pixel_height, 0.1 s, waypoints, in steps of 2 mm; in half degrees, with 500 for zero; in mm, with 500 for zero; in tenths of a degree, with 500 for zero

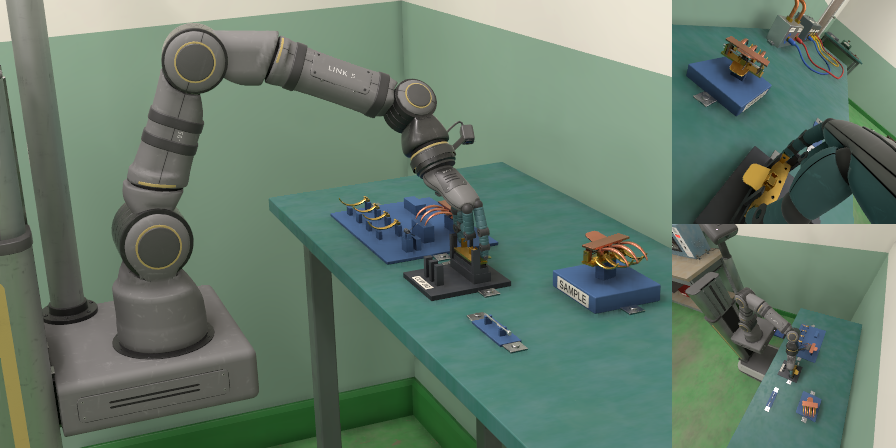R 163 546 1486, 16 99 5, 33 -1 -94, 41, tips 14 3 105, 13 75 105, 5 38 53. Base. Camera 1399, -2 32 95, 100 5 0

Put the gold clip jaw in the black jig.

R471245425500500500486t499514500i500486500m500500501 B501500500
